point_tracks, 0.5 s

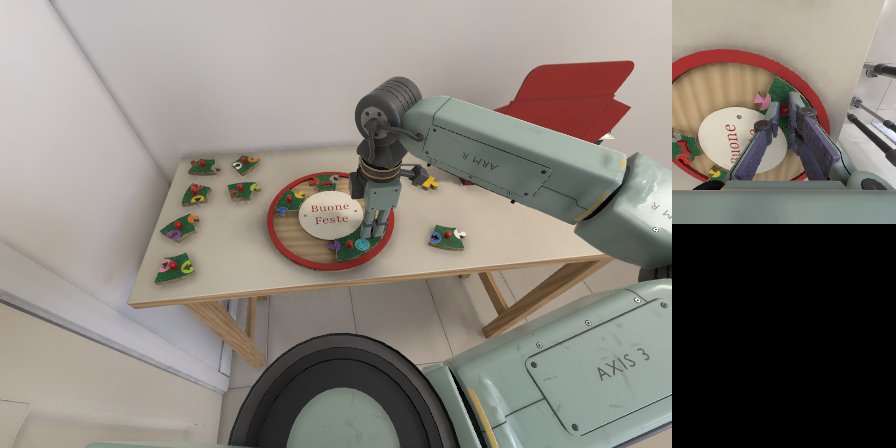R 70 4 554, 0 62 78, 15 77 -62, 10. Camera 471, 0 -62 -78
0: (376.6, 181.2, 0.460)
1: (368.1, 219.4, 0.563)
2: (371.5, 231.1, 0.545)

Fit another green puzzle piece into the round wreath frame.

0: (376.7, 181.1, 0.460)
1: (367.2, 216.7, 0.568)
2: (372.4, 234.1, 0.540)
